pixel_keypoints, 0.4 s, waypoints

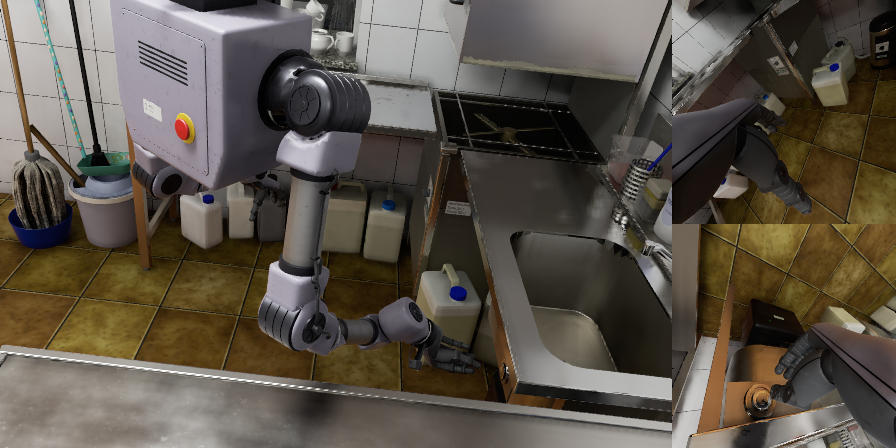R 295 311 1322, 95 32 6, -19 42 88, 15, tips 15 29 125, 21 58 126, 5 60 125, -12 60 122, -32 65 109. L -206 -39 1808, -9 84 53, -67 35 -66, 96, tips 15 12 123, 26 -105 124, 5 -106 125, -16 -106 122, -40 -102 103. Base. Camera 1690, 9 -84 -54

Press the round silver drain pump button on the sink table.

R582685499635708503632711493t500508500i499492500m500492500r500492500l502491500 L432426500 B500500500
